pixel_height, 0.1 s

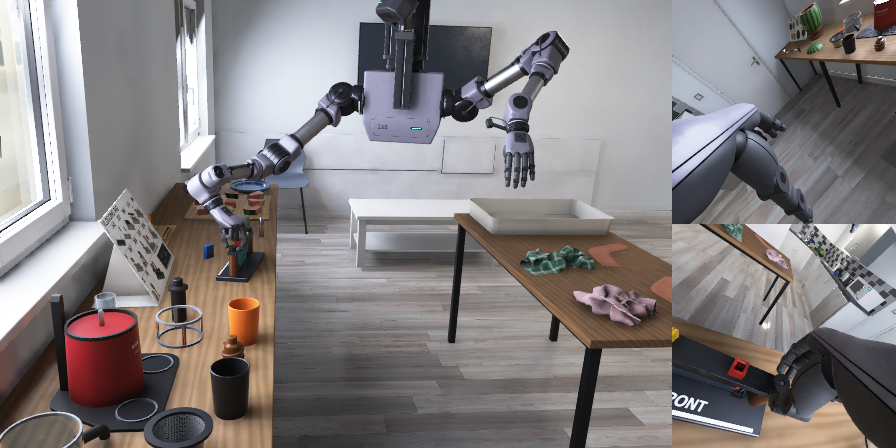R -321 624 1850, -1 100 0, 96 1 -29, 31, tips 15 24 124, 23 70 126, 5 70 126, -11 40 66, -27 38 59. L 515 337 1676, 0 100 0, 16 0 99, 96, tips 15 12 123, 26 -105 124, 5 -106 125, -16 -106 122, -40 -102 103. Base. Camera 743, 1 28 96, 100 -3 0

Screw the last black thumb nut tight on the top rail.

R232244119500501499496t500503501i500496500m500496500r500500500l500500500 L508178406 B500500500
